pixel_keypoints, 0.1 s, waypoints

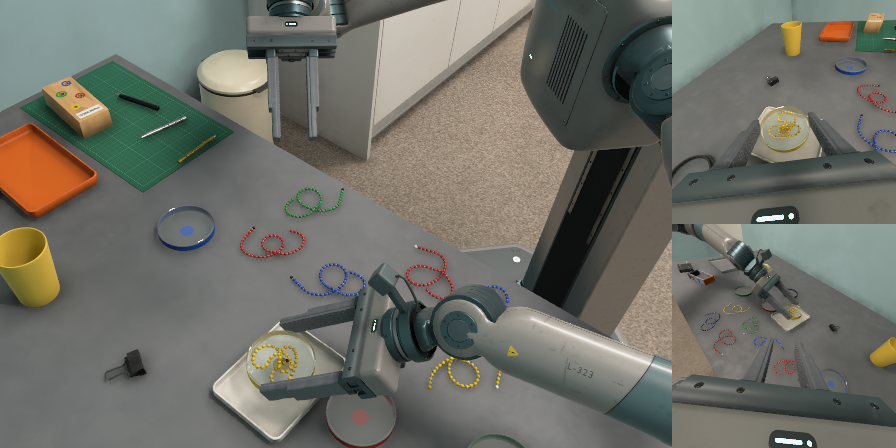R -60 -133 931, 4 99 -13, -100 3 -8, 40. L -69 171 835, -83 25 49, 19 -71 68, 89. Camera 780, 4 -69 -73

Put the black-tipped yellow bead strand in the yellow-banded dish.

R455242499478361500437362499 L525677500456650498436751503
